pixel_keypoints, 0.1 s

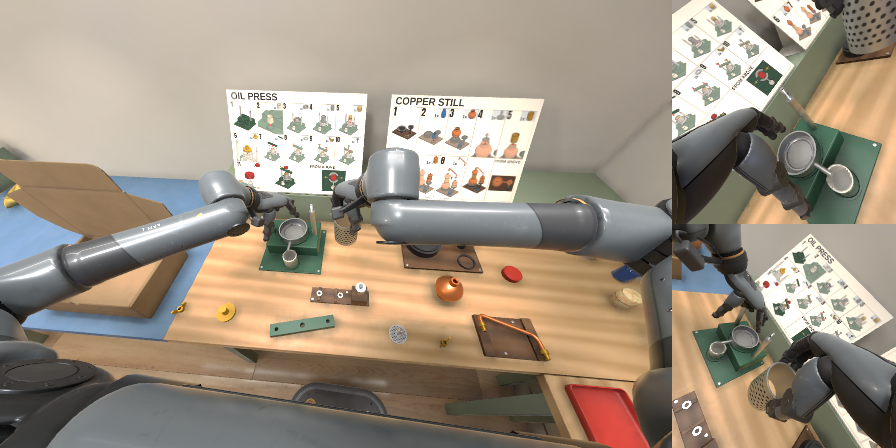R 27 -11 532, 1 65 76, -41 -70 59, 52, tips 17 13 124, 27 82 125, 6 81 124, -14 43 56. L -162 0 660, 1 65 76, -56 63 -53, 96, tips 16 12 122, 29 -105 124, 6 -106 125, -13 -42 60. Base. Camera 643, 0 -65 -76

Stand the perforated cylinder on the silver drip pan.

R486425520494497526484474507t501516498i499492499m500490498r500500500 L421461437415527447448491443t501500500i500499500m500499499r500501505 B500500500
